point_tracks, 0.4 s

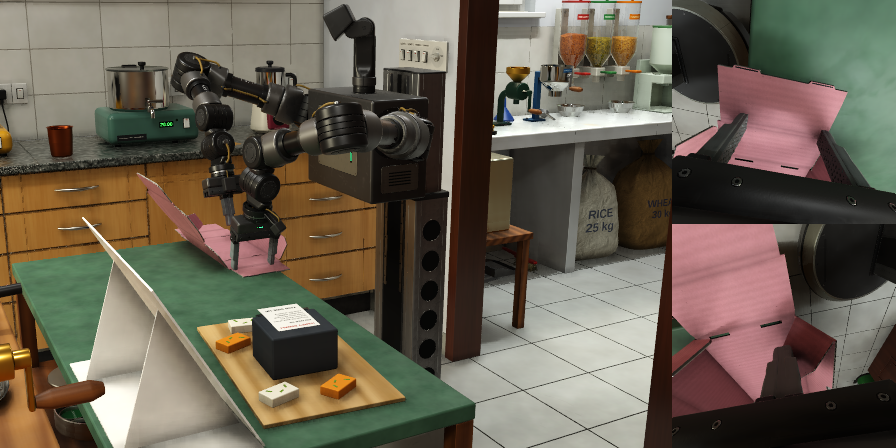R -286 -8 2230, 17 98 -4, 87 -13 48, 0. L -201 90 1987, -12 88 46, -88 12 -46, 84. Base. Camera 618, 0 -97 -26
0: (222.1, 176.5, 2.236)
1: (226.0, 220.4, 2.225)
2: (232.8, 219.5, 2.235)
10: (255.8, 216.4, 1.932)
11: (231.7, 263.4, 1.963)
12: (271.7, 257.5, 2.011)
base: (0.000, 0.000, 0.000)

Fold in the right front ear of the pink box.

0: (215.7, 158.0, 2.245)
1: (219.6, 201.7, 2.235)
2: (226.4, 200.8, 2.245)
10: (255.4, 195.1, 1.919)
11: (231.2, 242.8, 1.949)
12: (271.5, 237.3, 1.997)
